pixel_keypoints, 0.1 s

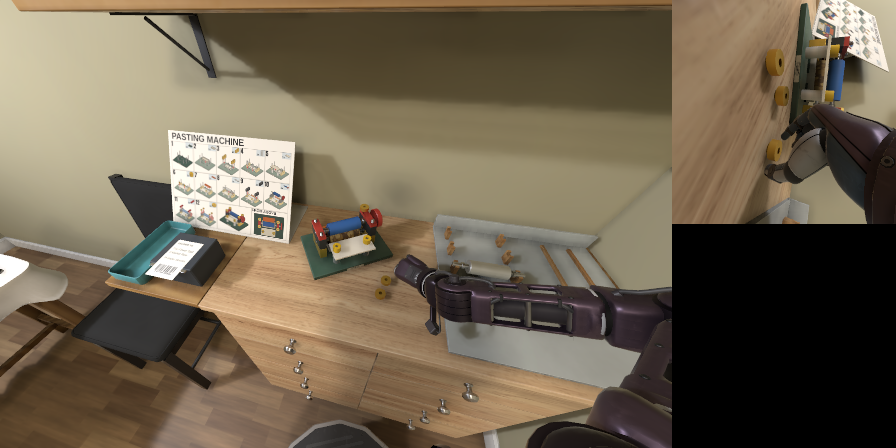R 201 134 602, 40 15 90, -81 -40 43, 25, tips 13 13 104, 12 65 106, 5 36 62, -9 34 55, -18 33 50. Base. Camera 524, 0 -73 -68

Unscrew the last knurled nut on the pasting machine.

R571558468582570472568559470t500500500i500500500m500500499r500500500l500500499 B500500500
